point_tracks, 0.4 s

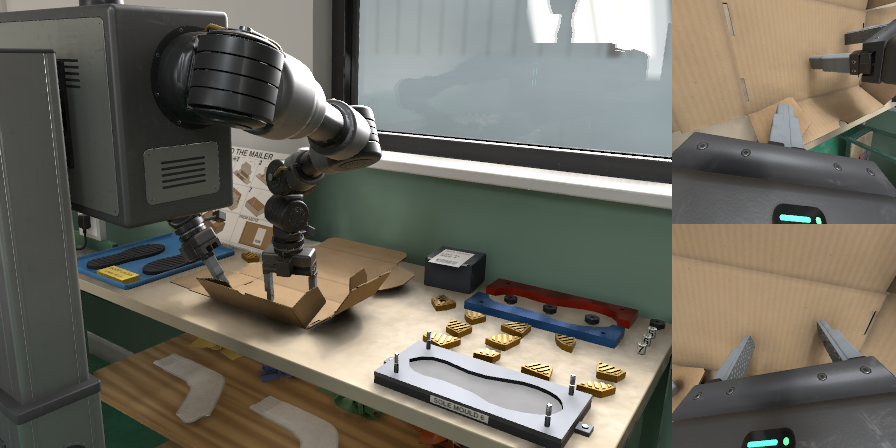R -100 168 1404, 2 92 39, 97 7 -23, 88. L -257 130 1412, 50 86 8, 48 -20 -85, 0. Base. Camera 1346, 1 -97 -26
0: (287.7, 249.3, 1.357)
1: (267.8, 295.1, 1.417)
2: (313.7, 300.0, 1.391)
10: (194.2, 234.7, 1.402)
11: (223.1, 279.8, 1.403)
12: (220.2, 280.9, 1.420)
base: (0.000, 0.000, 0.000)

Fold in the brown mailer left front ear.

0: (287.6, 252.7, 1.360)
1: (267.7, 298.3, 1.419)
2: (313.6, 303.2, 1.393)
10: (191.2, 225.3, 1.422)
11: (220.2, 269.7, 1.415)
12: (214.6, 272.2, 1.444)
